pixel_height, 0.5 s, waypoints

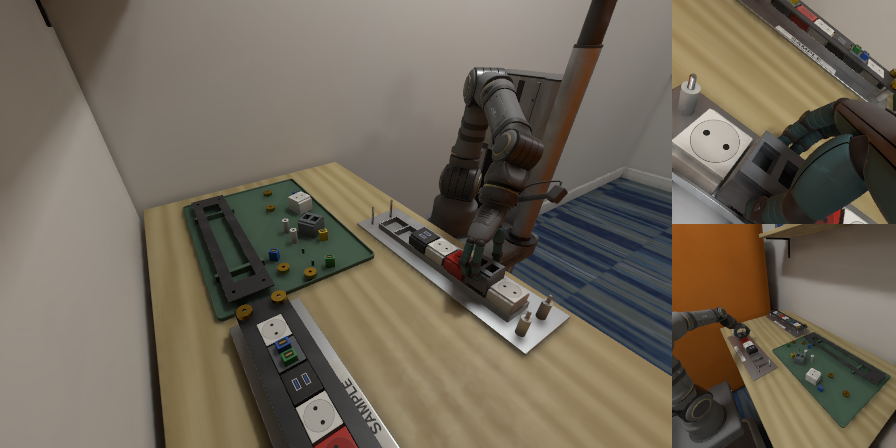R 263 391 433, 16 97 -17, -84 5 -54, 46, tips 13 10 104, 18 69 105, 4 69 105. Base. Camera 453, -2 55 83, 100 3 0

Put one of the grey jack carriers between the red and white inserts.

R480269055500500500486t501522496i499485498m499492498 B500500500
